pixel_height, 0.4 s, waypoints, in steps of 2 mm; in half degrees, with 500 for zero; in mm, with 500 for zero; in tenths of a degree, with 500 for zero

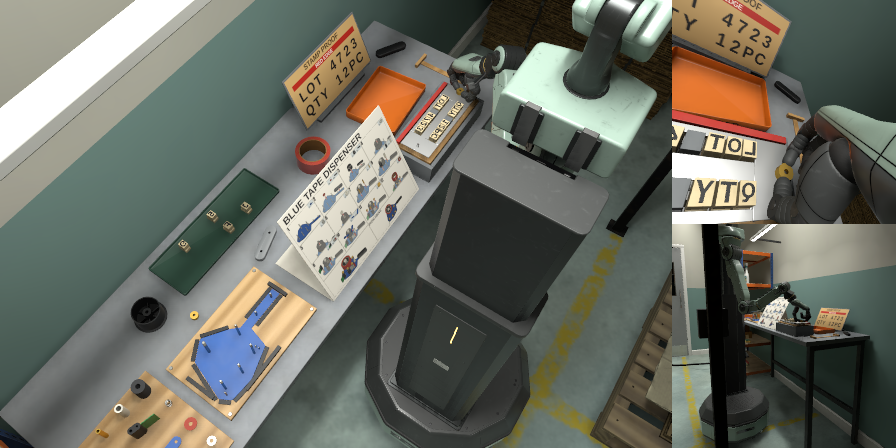R 340 1357 1221, -1 100 -1, -46 0 89, 6, tips 22 38 128, 24 73 130, 8 52 85, -14 49 75. Base. Camera 2296, -2 87 50, 100 2 0

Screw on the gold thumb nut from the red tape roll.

R459092469501471499503t499497500i500502500m500500502r500500501 B500500500
